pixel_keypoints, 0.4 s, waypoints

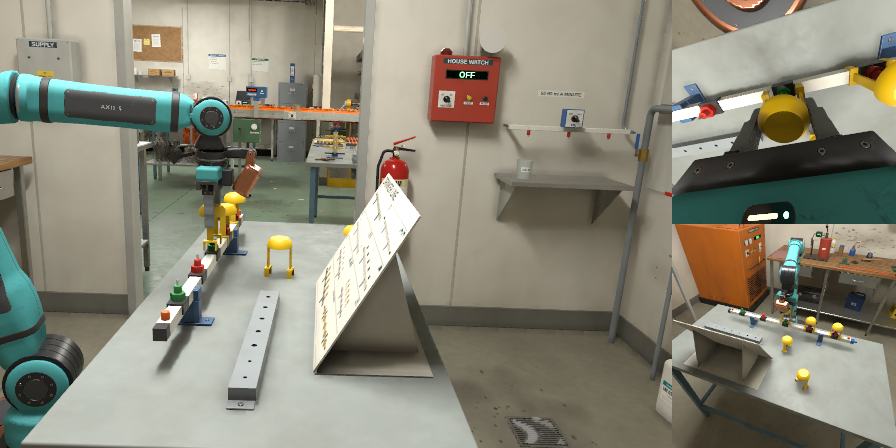R -274 -12 1243, -4 97 24, -1 -24 97, 58. Camera 446, 4 -97 -24

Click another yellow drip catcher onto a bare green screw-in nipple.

R376421504374506508380495500
